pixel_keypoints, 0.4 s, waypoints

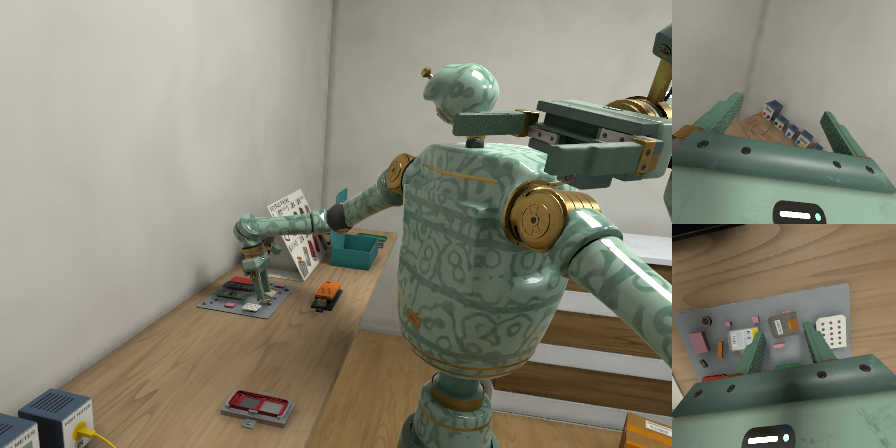R -228 214 1428, 20 96 17, -18 21 -96, 53. L 143 -70 375, -94 9 -32, -33 -40 86, 110. Base. Camera 608, 6 -97 -24

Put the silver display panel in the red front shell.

R420555501433602502425615502 B500500500
